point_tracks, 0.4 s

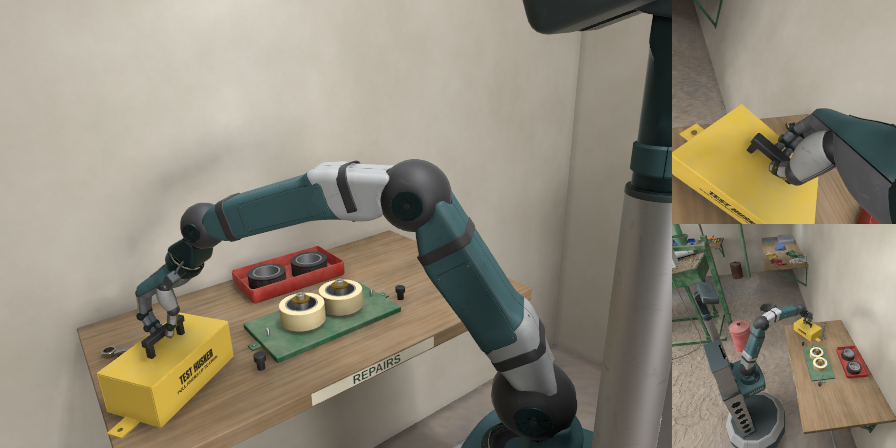R -317 195 913, 5 95 31, -92 -8 39, 11, tips 15 35 124, 23 62 125, 7 61 125. Base. Camera 1434, -7 -94 -34
0: (151.9, 268.9, 0.876)
1: (169.4, 330.4, 0.906)
2: (155.9, 327.7, 0.919)
3: (0.015, 0.035, 0.124)
4: (0.023, 0.062, 0.125)
5: (0.007, 0.061, 0.125)
base: (0.000, 0.000, 0.000)

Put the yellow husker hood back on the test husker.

0: (151.6, 262.4, 0.872)
1: (166.7, 324.0, 0.905)
2: (158.1, 322.3, 0.913)
3: (0.017, 0.052, 0.118)
4: (0.022, 0.054, 0.123)
5: (0.006, 0.052, 0.121)
